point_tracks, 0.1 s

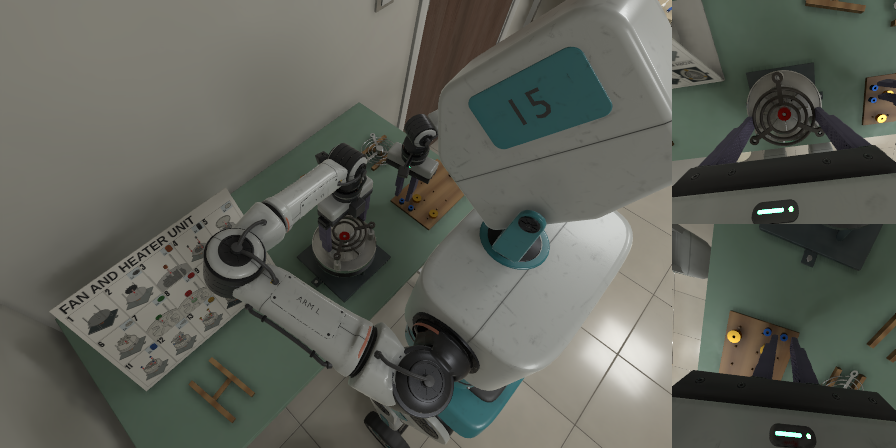R 201 -90 1148, 0 52 85, -82 -49 29, 24. L 21 17 967, 0 52 86, 70 -61 37, 113. Camera 1809, 0 -52 -85
0: (409.5, 166.8, 1.046)
1: (409.2, 196.2, 1.142)
2: (396.4, 189.4, 1.155)
10: (344.5, 202.7, 0.865)
11: (361.7, 213.7, 0.992)
12: (324.6, 246.6, 0.943)

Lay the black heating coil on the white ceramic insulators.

10: (344.4, 204.5, 0.870)
11: (359.7, 216.8, 0.995)
12: (326.6, 246.2, 0.951)
